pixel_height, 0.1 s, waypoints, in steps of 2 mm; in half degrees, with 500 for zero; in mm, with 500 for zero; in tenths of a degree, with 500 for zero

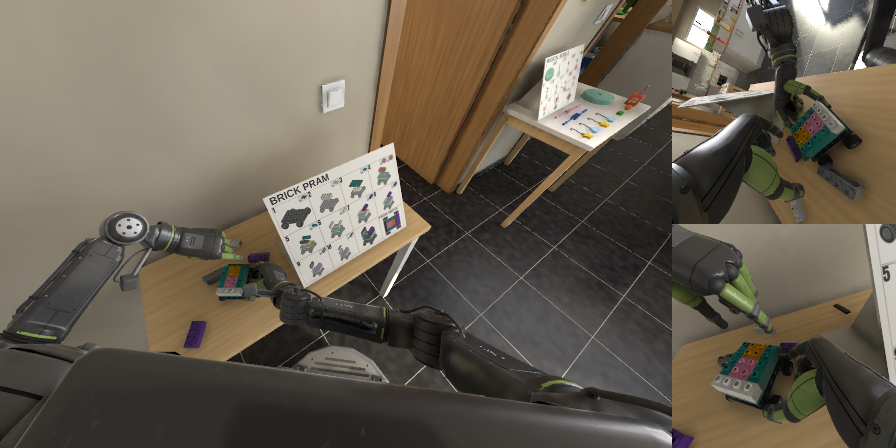R -243 632 251, -73 68 -1, -1 0 100, 50, tips 17 3 125, 16 94 126, 7 44 67, -10 41 60, -21 40 54. L -315 556 293, 0 96 28, -100 -1 2, 54, tips 14 0 124, 15 -94 125, 6 -44 74, -10 -41 66, -22 -39 60. Base. Camera 1424, 0 81 59, 100 0 0

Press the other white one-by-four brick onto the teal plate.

R253283393501499499486t496507500i499493501m500500499r500500499l500500500 L223237420523500500501t500500500i500500500m500500500r500500500l501500499 B500500500
